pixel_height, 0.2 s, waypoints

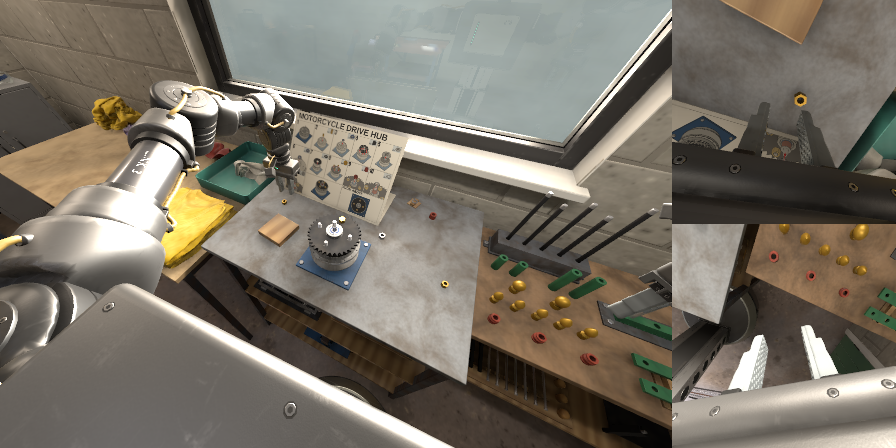R 477 356 136, 0 100 0, 98 0 18, 39. L -179 528 628, 0 100 0, -92 0 38, 31. Base. Head 22 49. Camera 607, 0 75 66, 100 0 0

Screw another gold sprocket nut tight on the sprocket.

R634306251 L281192053500476501500 B500500500
